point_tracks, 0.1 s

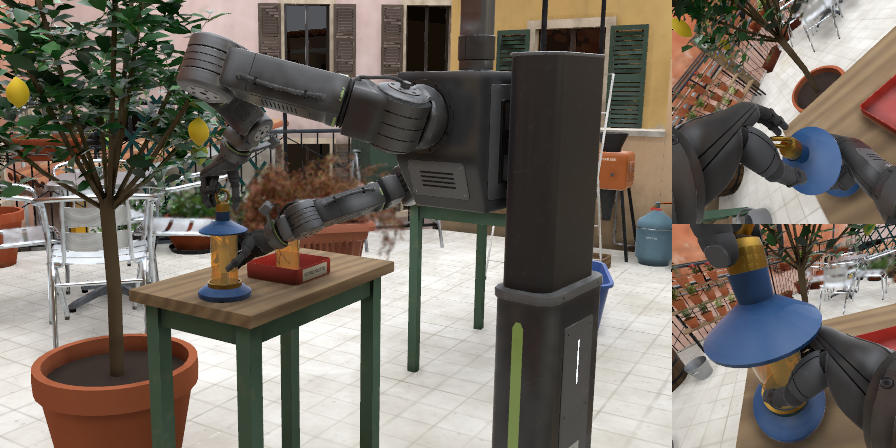R -241 87 1631, -68 69 -25, -48 -16 86, 51, tips 13 8 104, 18 71 105, 3 72 105, -10 70 102, -24 67 92. L -242 -43 1607, 0 98 18, 80 11 -59, 60, tips 12 -3 105, 20 -75 105, 6 -75 105, -8 -34 55, -18 -33 49. Base. Camera 448, 0 -98 -18
0: (263.1, 225.0, 1.661)
1: (229.8, 266.5, 1.601)
2: (218.3, 259.8, 1.662)
3: (0.013, 0.008, 0.104)
4: (0.018, 0.071, 0.105)
5: (0.003, 0.072, 0.105)
6: (-0.010, 0.070, 0.102)
7: (-0.024, 0.067, 0.092)
10: (220.2, 146.3, 1.585)
11: (235.4, 204.4, 1.583)
12: (208.6, 201.0, 1.630)
13: (0.012, -0.003, 0.105)
14: (0.020, -0.075, 0.105)
15: (0.006, -0.075, 0.105)
16: (-0.008, -0.034, 0.055)
17: (-0.018, -0.033, 0.049)
base: (0.000, 0.000, 0.000)

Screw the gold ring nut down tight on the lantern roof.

0: (263.0, 226.5, 1.662)
1: (228.5, 267.4, 1.608)
2: (219.6, 262.1, 1.657)
3: (0.012, 0.038, 0.098)
4: (0.017, 0.054, 0.103)
5: (0.003, 0.064, 0.104)
6: (-0.010, 0.066, 0.102)
10: (219.9, 146.6, 1.586)
11: (231.7, 204.2, 1.589)
12: (211.6, 201.7, 1.624)
13: (0.013, -0.013, 0.105)
14: (0.020, -0.063, 0.105)
15: (0.006, -0.063, 0.105)
17: (-0.017, -0.032, 0.050)
